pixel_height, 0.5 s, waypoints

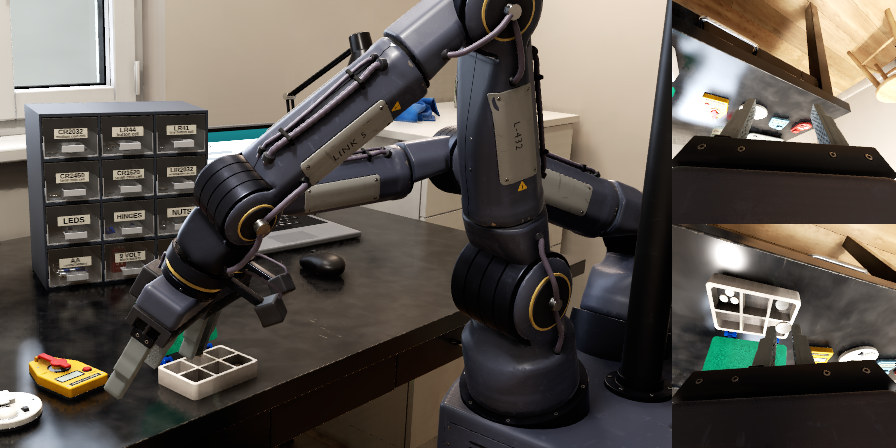R -171 448 1085, -31 94 13, -37 0 -93, 19. L -195 382 852, -48 87 13, -26 0 -97, 70. Camera 516, 1 25 97, 100 -4 0

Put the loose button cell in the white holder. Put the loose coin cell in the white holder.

R194346064500500500494 L137367135
